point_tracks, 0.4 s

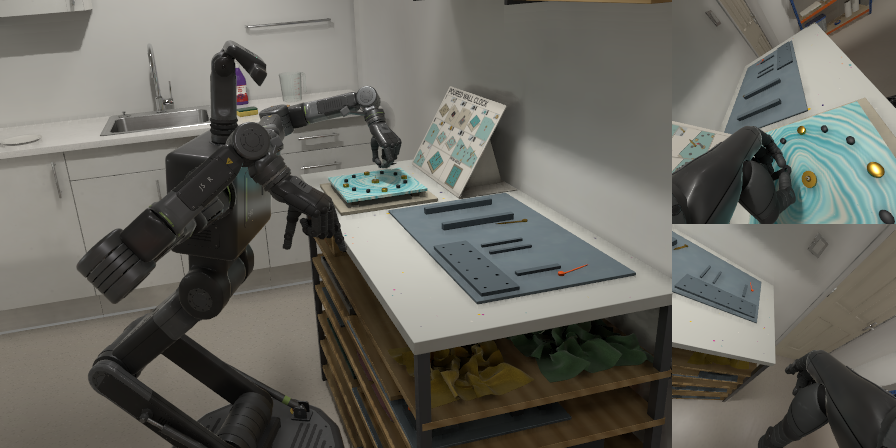R -38 37 1199, 7 93 36, 97 1 -23, 65, tips 15 -9 124, 15 99 126, 7 44 74, -10 40 66, -21 39 60. L 143 -175 2000, -1 93 36, -54 -31 78, 1, tips 17 -34 106, 18 -58 108, 7 -44 67, -10 -42 59, -21 -40 54. Base. Camera 645, -7 -93 -36
0: (309.2, 181.5, 1.156)
1: (292.9, 242.3, 1.209)
2: (336.9, 243.3, 1.190)
3: (0.015, -0.009, 0.124)
4: (0.015, 0.099, 0.126)
5: (0.007, 0.044, 0.074)
6: (-0.010, 0.040, 0.066)
7: (-0.021, 0.039, 0.060)
10: (382.6, 128.8, 1.957)
11: (379.0, 166.0, 2.008)
12: (383.1, 167.7, 1.991)
13: (0.017, -0.034, 0.106)
14: (0.018, -0.058, 0.108)
15: (0.007, -0.044, 0.067)
16: (-0.010, -0.042, 0.059)
17: (-0.021, -0.040, 0.054)
base: (0.000, 0.000, 0.000)

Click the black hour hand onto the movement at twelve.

0: (309.1, 181.6, 1.156)
1: (292.9, 242.4, 1.209)
2: (336.8, 243.3, 1.190)
4: (0.015, 0.103, 0.125)
6: (-0.010, 0.040, 0.065)
10: (377.7, 131.0, 1.956)
11: (374.3, 167.7, 2.011)
12: (376.9, 169.6, 1.994)
13: (0.017, -0.036, 0.104)
14: (0.019, -0.054, 0.106)
16: (-0.010, -0.042, 0.060)
17: (-0.021, -0.041, 0.053)
